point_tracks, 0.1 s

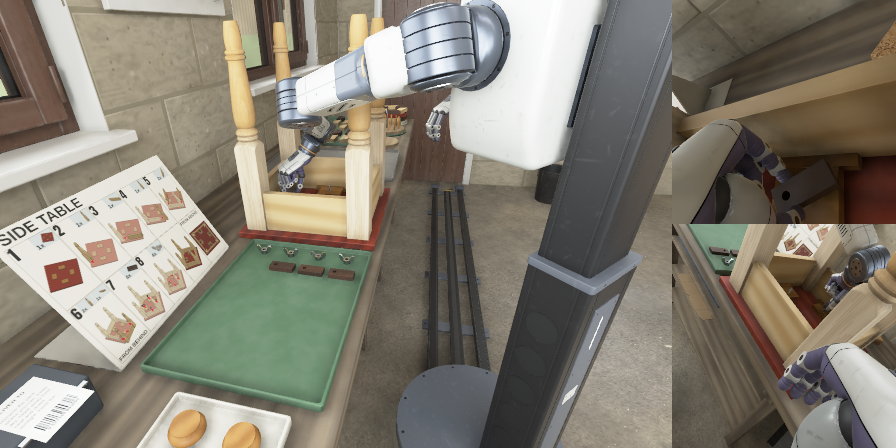R 367 -291 1184, 4 94 34, -93 16 -33, 60, tips 15 9 124, 21 84 125, 4 85 126, -13 85 122, -28 87 109. L -144 -108 1168, 4 88 48, 95 -17 25, 11, tips 15 -29 123, 16 -65 125, 6 -45 63, -10 -43 56, -22 -42 51. Base. Camera 1284, -3 -88 -47
0: (448.1, 97.1, 1.142)
1: (455.3, 134.5, 1.197)
2: (435.5, 136.4, 1.170)
3: (0.015, 0.009, 0.124)
4: (0.021, 0.084, 0.125)
5: (0.004, 0.085, 0.126)
6: (-0.013, 0.085, 0.122)
7: (-0.028, 0.087, 0.109)
10: (287.5, 154.5, 1.111)
11: (295.8, 189.3, 1.172)
12: (286.4, 190.7, 1.164)
13: (0.015, -0.029, 0.123)
14: (0.016, -0.065, 0.125)
15: (0.006, -0.045, 0.063)
16: (-0.010, -0.043, 0.056)
17: (-0.022, -0.042, 0.051)
base: (0.000, 0.000, 0.000)

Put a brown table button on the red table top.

0: (448.1, 97.2, 1.143)
1: (455.3, 134.6, 1.197)
2: (435.4, 136.5, 1.170)
5: (0.004, 0.084, 0.126)
6: (-0.013, 0.086, 0.122)
10: (287.3, 154.6, 1.111)
11: (294.0, 189.7, 1.171)
12: (287.9, 190.6, 1.166)
13: (0.016, -0.038, 0.121)
14: (0.016, -0.056, 0.122)
16: (-0.010, -0.042, 0.056)
